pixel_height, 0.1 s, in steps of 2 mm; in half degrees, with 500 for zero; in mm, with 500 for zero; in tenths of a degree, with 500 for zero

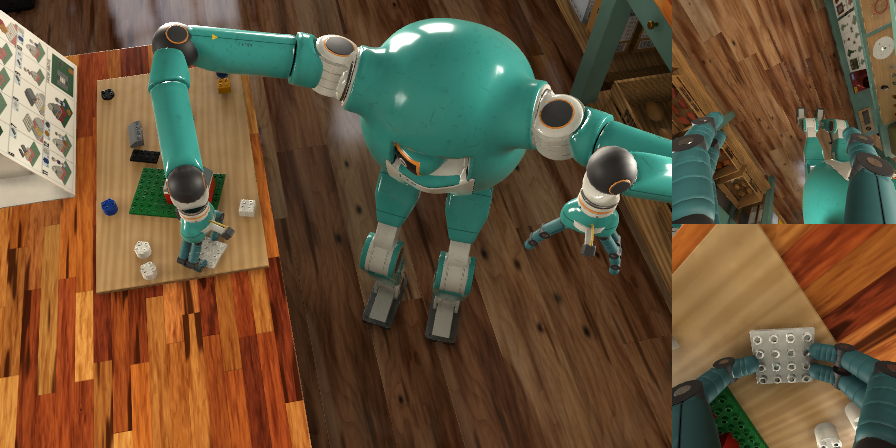R -293 1340 840, 1 100 0, -41 0 -91, 49, tips 0 -34 131, 12 32 132, -12 33 132. L 401 1126 696, 0 100 -1, -96 0 29, 126, tips 0 75 145, 12 -74 147, -12 -74 147. Base. Camera 2158, -1 83 56, 100 1 0

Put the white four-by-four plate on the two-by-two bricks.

R206248413500500500484t500502499i500498500m500497500 L572252516 B500500500
